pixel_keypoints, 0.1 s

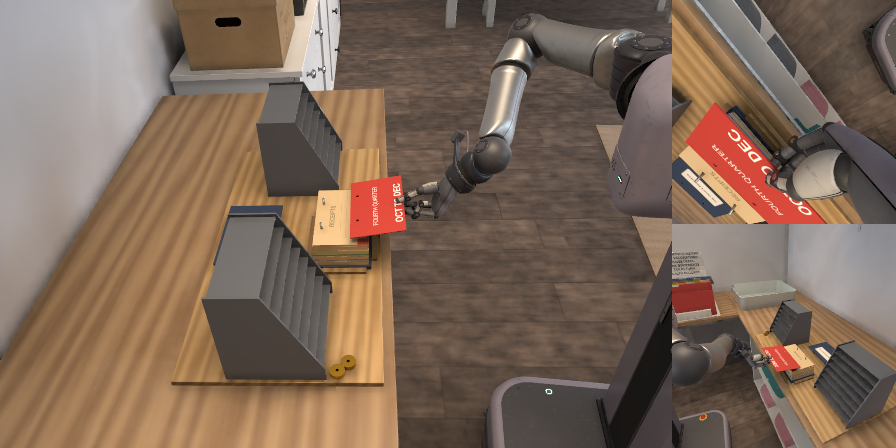R 133 -45 1136, -99 9 14, 16 76 63, 0, tips 13 36 104, 20 45 104, 5 45 104, -8 36 47. Base. Camera 1561, -6 -77 -64

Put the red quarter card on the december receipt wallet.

R624460496564463495564474496t503521490i498491496m499491495r500500500 B500500500
